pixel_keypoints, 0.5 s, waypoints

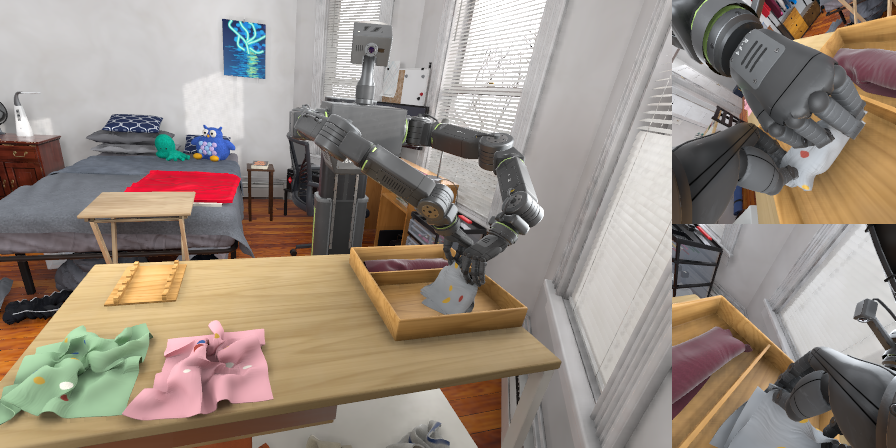R 313 104 905, -9 92 37, 96 -2 27, 0, tips 15 38 102, 19 50 107, 6 46 106, -11 39 102, -24 40 91. L 337 136 825, -5 97 24, 96 -2 26, 0, tips 17 -36 103, 18 -49 106, 7 -46 106, -10 -40 102, -23 -41 92. Base. Camera 499, 8 -93 -37

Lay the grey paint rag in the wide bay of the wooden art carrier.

R631501517618562516624562516t504531479i497473486m498487493r500500500 L650519514646587516640588516t502466477i498526487m497512494r500499500l500500500 B500500500
